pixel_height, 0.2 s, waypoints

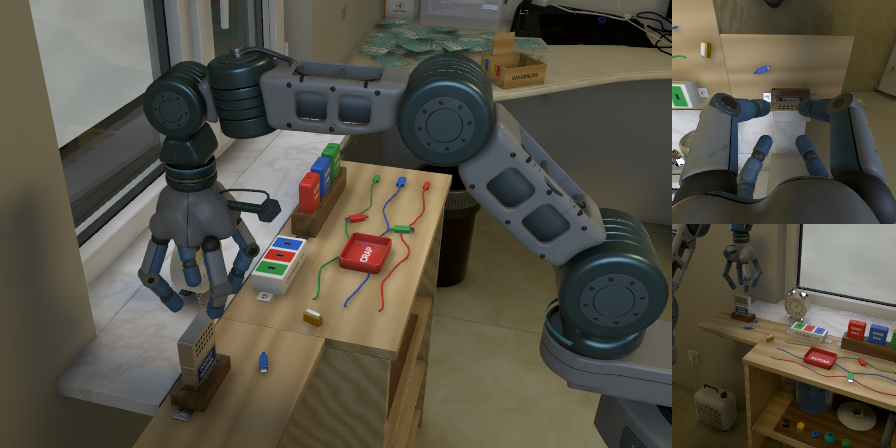R -165 539 747, 0 100 0, -87 0 -50, 56, tips 0 -38 157, 37 0 157, 0 37 157, -37 0 157. Camera 694, 1 50 86, 100 -1 0

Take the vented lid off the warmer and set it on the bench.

R201299141500501500499t500501500i500500500m500500500r500500500
